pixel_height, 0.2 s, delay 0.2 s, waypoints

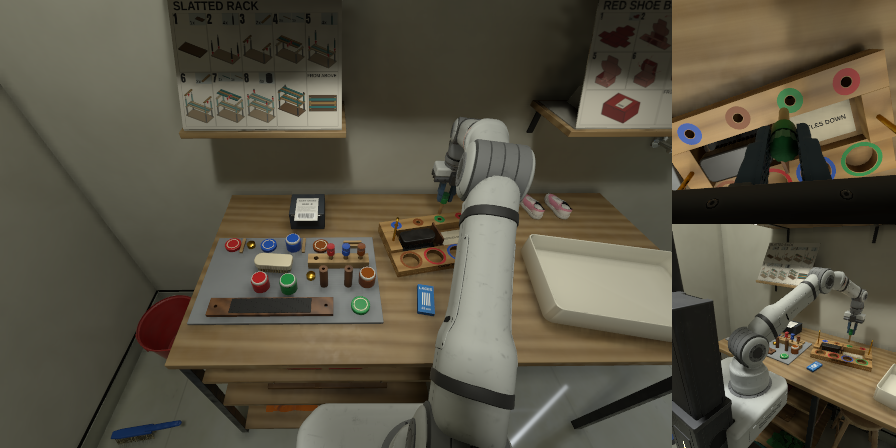R 348 588 732, 0 100 0, 100 0 -6, 22. Base. Head 0 44. Camera 733, 0 69 72, 100 0 0

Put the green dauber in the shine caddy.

R445200129501499500490 B501500500
